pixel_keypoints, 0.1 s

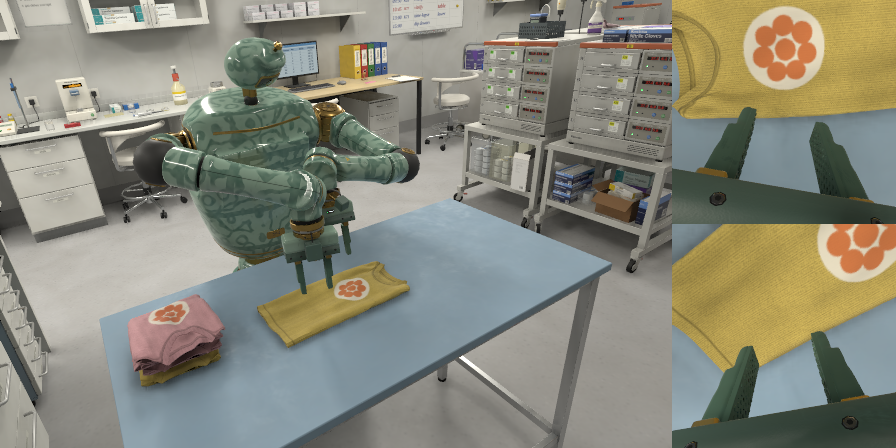R -42 129 939, 11 92 37, 97 -19 18, 46. L 1 67 1067, 18 95 25, -96 23 -17, 46. Base. Camera 606, -7 -90 -43

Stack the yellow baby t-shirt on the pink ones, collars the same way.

R479514496470596498499584502 L488472493483548493510538497
